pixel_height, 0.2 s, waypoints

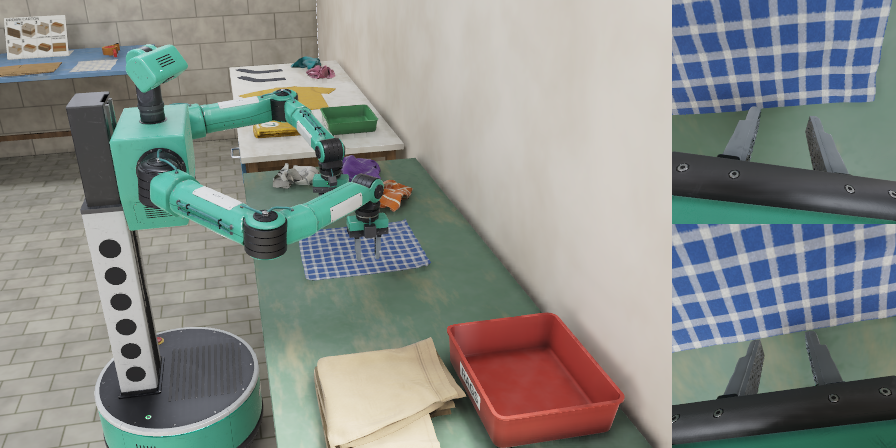R 65 910 1615, 0 100 -1, 99 0 16, 43. L -39 897 1890, 0 100 1, -100 0 10, 47. Base. Camera 968, -1 45 89, 100 3 0

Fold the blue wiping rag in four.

R367255058500499500500 L348210067500476499497 B500501500
